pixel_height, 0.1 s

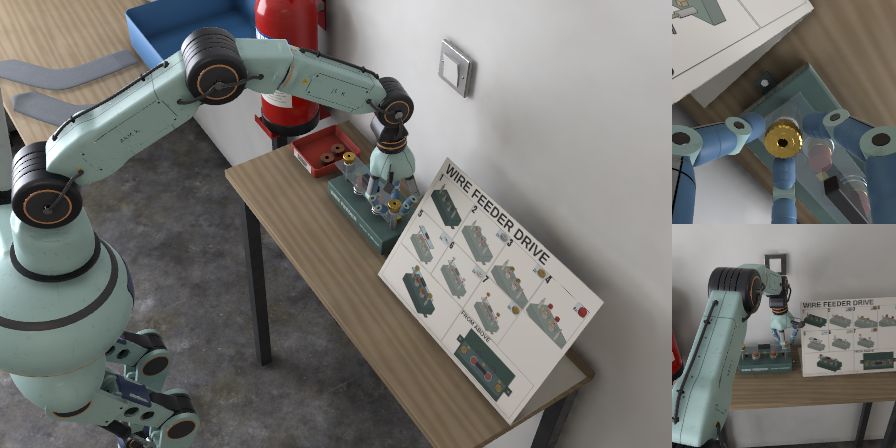R 130 1238 1208, 9 99 -8, -79 12 60, 32, tips 0 -24 146, 21 12 147, -21 12 147. Base. Camera 1361, 0 73 68, 100 -1 0

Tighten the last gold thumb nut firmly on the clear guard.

R393202122500502500491t500504500i495498500m505497500
